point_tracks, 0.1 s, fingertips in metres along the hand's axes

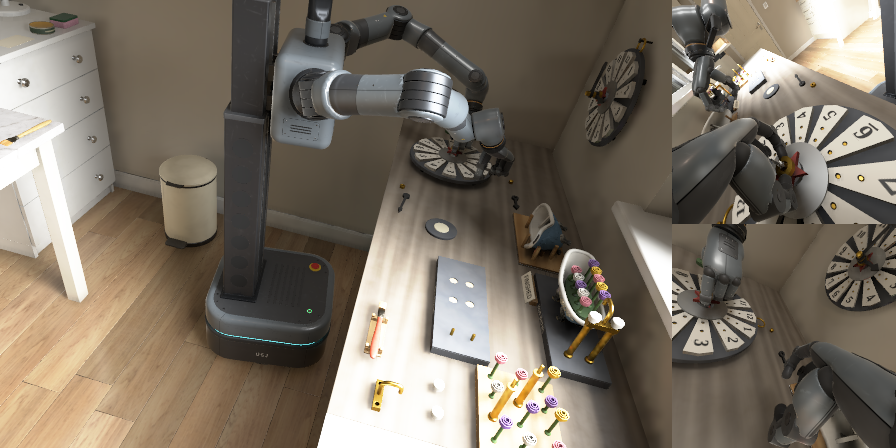R 440 -134 1371, -14 79 60, 84 -22 49, 21, tips 17 20 108, 26 72 109, 6 44 75, -13 40 67. L 410 -251 1608, -14 79 60, 19 -57 80, 10, tips 17 -27 108, 25 -63 109, 6 -45 63, -13 -42 57. Base. Camera 1530, 15 -79 -60
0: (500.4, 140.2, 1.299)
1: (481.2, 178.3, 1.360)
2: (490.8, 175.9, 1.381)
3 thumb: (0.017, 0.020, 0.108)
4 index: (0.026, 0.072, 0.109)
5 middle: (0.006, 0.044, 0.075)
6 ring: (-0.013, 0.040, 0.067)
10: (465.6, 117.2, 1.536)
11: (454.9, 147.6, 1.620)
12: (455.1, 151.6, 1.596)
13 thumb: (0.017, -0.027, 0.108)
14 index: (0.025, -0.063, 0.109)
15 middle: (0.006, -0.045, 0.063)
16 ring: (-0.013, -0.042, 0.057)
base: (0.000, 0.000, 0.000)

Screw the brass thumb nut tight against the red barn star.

0: (500.4, 140.3, 1.299)
1: (481.2, 178.4, 1.361)
2: (490.9, 175.9, 1.381)
4 index: (0.026, 0.071, 0.109)
6 ring: (-0.013, 0.040, 0.066)
10: (465.4, 117.3, 1.535)
11: (456.0, 149.0, 1.613)
12: (453.4, 150.7, 1.599)
13 thumb: (0.018, -0.033, 0.105)
14 index: (0.024, -0.055, 0.106)
15 middle: (0.006, -0.044, 0.063)
